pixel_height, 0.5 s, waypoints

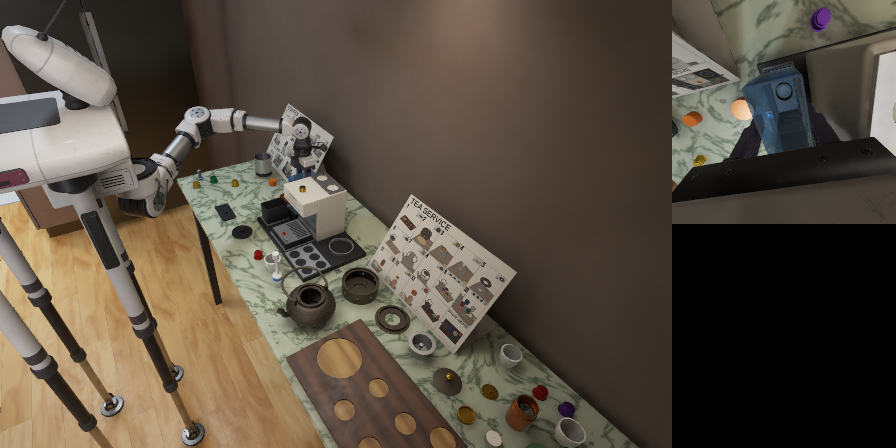R -94 804 1286, 2 100 1, 53 0 -85, 58. Base. Camera 964, 3 62 78, 100 -4 0

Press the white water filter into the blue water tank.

R303179162499500500515 B500500500
